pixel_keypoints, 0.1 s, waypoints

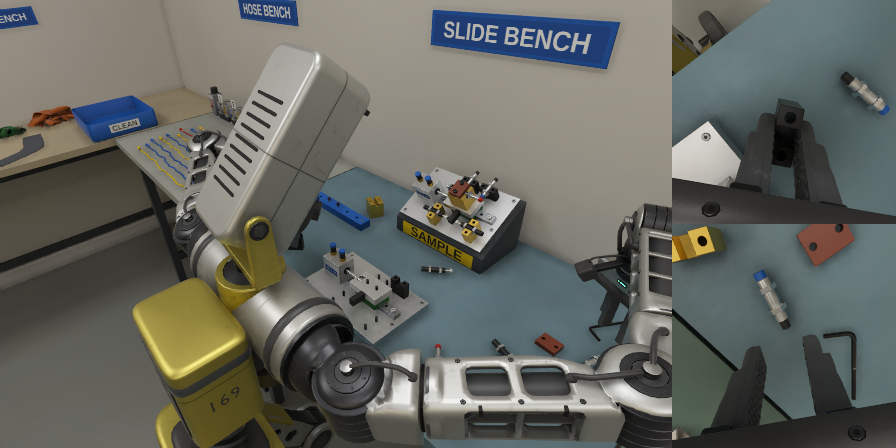R 480 178 713, 6 83 55, -22 -53 82, 30. L -97 36 992, -19 79 58, 16 -56 82, 15. Base. Camera 659, -6 -83 -55

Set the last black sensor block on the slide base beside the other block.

R800574499787669500765637500 L501438418495499425490506439 B500500500
